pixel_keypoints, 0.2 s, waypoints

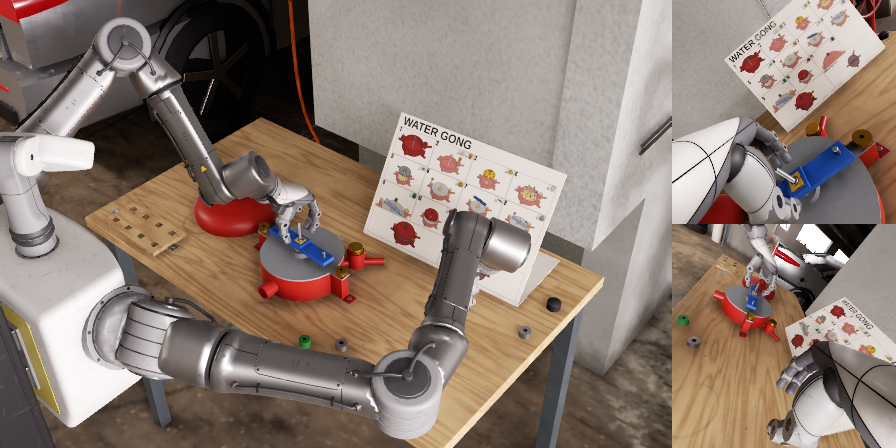R 238 138 1621, 2 78 62, -33 -58 74, 40, tips 14 22 134, 25 79 136, 7 79 135, -11 44 71. L -82 17 1846, 2 77 63, -72 46 -53, 46, tips 13 -19 134, 26 -81 135, 7 -82 136, -11 -43 71. Base. Camera 1273, -3 -78 -62

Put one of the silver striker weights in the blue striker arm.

R647544515646631512638597516t500500500i500501500m500500500r500500501 L448422500438499500464478500t500500500i500500501m500500500r500500499 B500500500
